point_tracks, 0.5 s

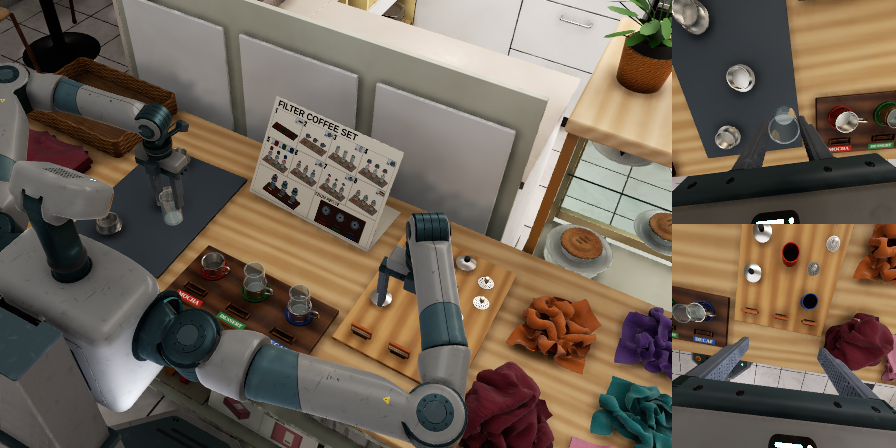R 162 190 1394, -4 68 73, 89 36 -29, 128. L -439 -64 1710, -4 68 74, 89 36 -28, 52. Base. Camera 1381, 3 -68 -73
0: (417.5, 276.7, 1.306)
1: (379.1, 297.8, 1.416)
2: (442.4, 325.4, 1.373)
10: (161.4, 164.9, 1.622)
11: (179.6, 203.4, 1.700)
12: (157.5, 193.9, 1.720)
base: (0.000, 0.000, 0.000)

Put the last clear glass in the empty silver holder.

0: (417.5, 276.8, 1.306)
1: (379.1, 297.8, 1.416)
2: (442.4, 325.5, 1.373)
10: (193.4, 192.3, 1.560)
11: (210.2, 230.9, 1.638)
12: (188.3, 221.4, 1.657)
